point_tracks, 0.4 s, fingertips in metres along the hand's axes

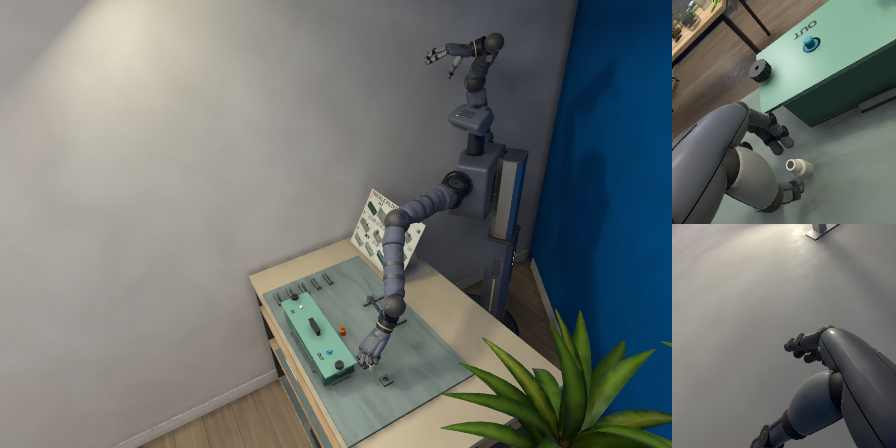R 418 -630 1652, -54 50 68, -84 -37 -39, 96, tips 15 -12 123, 21 106 124, 4 106 125, -13 107 122, -28 104 102. L 121 469 1405, 10 84 54, 79 -39 47, 34, tips 15 -22 124, 23 -71 125, 6 -72 126, -10 -40 66, -22 -39 59. Base. Camera 1219, -10 -84 -53
0: (459.9, 44.6, 1.570)
1: (448.3, 75.4, 1.675)
2: (427.1, 60.6, 1.629)
3 thumb: (0.015, -0.012, 0.123)
4 index: (0.021, 0.106, 0.124)
5 middle: (0.004, 0.106, 0.125)
6 ring: (-0.013, 0.107, 0.122)
7 little: (-0.028, 0.104, 0.102)
10: (368.1, 334.7, 1.341)
11: (375.8, 354.4, 1.418)
12: (364.0, 363.1, 1.392)
13 thumb: (0.015, -0.022, 0.124)
14 index: (0.023, -0.071, 0.125)
15 middle: (0.006, -0.072, 0.126)
16 ring: (-0.010, -0.040, 0.066)
17 little: (-0.022, -0.039, 0.059)
base: (0.000, 0.000, 0.000)

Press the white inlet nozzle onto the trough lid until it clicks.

0: (459.9, 44.6, 1.570)
1: (448.3, 75.4, 1.675)
2: (427.2, 60.6, 1.629)
10: (368.6, 339.8, 1.353)
11: (375.2, 359.8, 1.428)
12: (365.7, 366.9, 1.407)
13 thumb: (0.015, -0.028, 0.124)
14 index: (0.023, -0.067, 0.125)
15 middle: (0.006, -0.066, 0.125)
17 little: (-0.021, -0.039, 0.060)
